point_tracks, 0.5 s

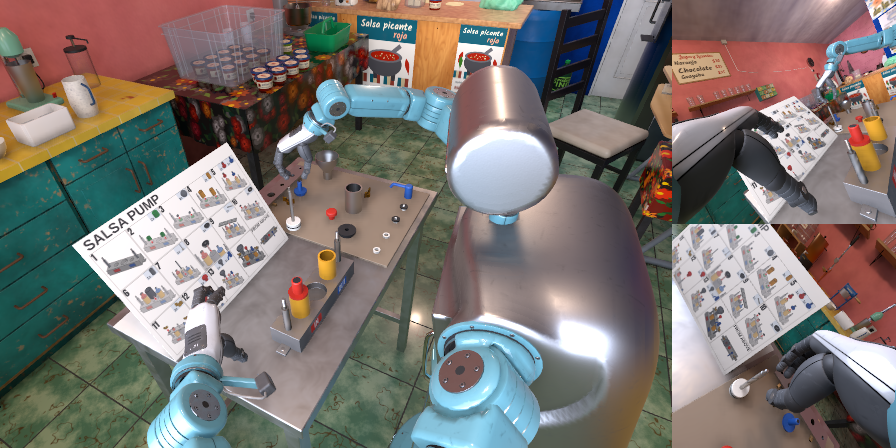R -105 -129 1040, 3 77 63, -99 -4 10, 30, tips 15 25 124, 21 69 125, 4 69 125. L -180 169 676, 11 19 98, 42 88 -21, 96, tips 15 12 123, 21 -106 124, 4 -106 125. Base. Camera 730, -3 -77 -63
0: (289.7, 130.7, 0.964)
1: (303.9, 173.5, 1.037)
2: (285.2, 172.9, 1.042)
3: (0.015, 0.025, 0.124)
4: (0.021, 0.069, 0.125)
5: (0.004, 0.069, 0.125)
10: (196.5, 328.0, 0.559)
11: (240.9, 355.8, 0.664)
12: (216.0, 291.5, 0.689)
13: (0.015, 0.012, 0.123)
14: (0.021, -0.106, 0.124)
15: (0.004, -0.106, 0.125)
base: (0.000, 0.000, 0.000)

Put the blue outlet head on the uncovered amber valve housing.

0: (291.7, 122.5, 1.076)
1: (304.0, 161.7, 1.150)
2: (287.2, 160.9, 1.155)
10: (196.5, 328.2, 0.559)
11: (240.9, 355.9, 0.664)
12: (216.0, 291.7, 0.689)
